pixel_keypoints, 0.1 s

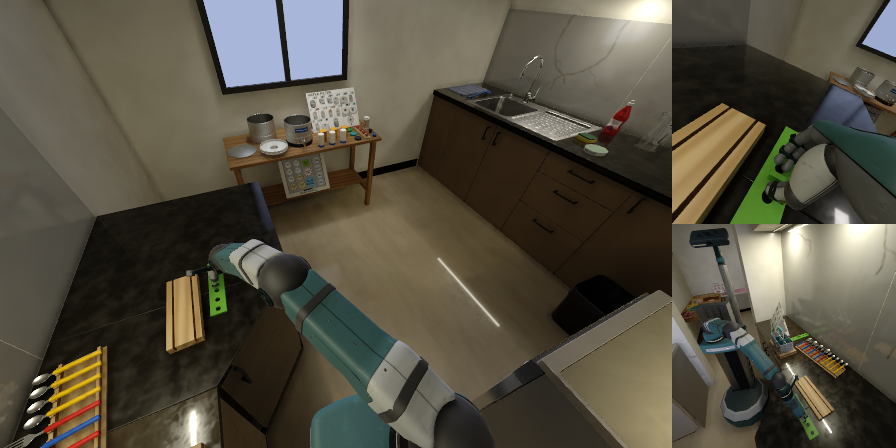R -435 205 924, -26 83 49, -37 -55 74, 23, tips 15 28 124, 24 66 125, 7 66 125. Base. Camera 820, 0 -72 -69

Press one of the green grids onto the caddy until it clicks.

R380546504378589508378580500t500500500i500500500m500500500 B500500500
